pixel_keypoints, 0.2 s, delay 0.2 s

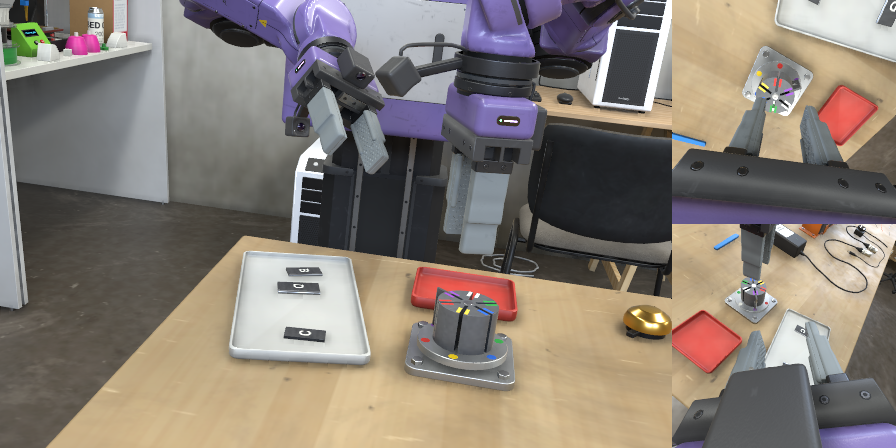R 19 -79 797, 20 73 -65, -76 -30 -57, 47. L 118 5 680, -10 94 32, -13 -33 94, 40. Camera 331, 9 -94 -32

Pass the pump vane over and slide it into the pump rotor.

R495281500541402500493366500 L666211498633405499654432499
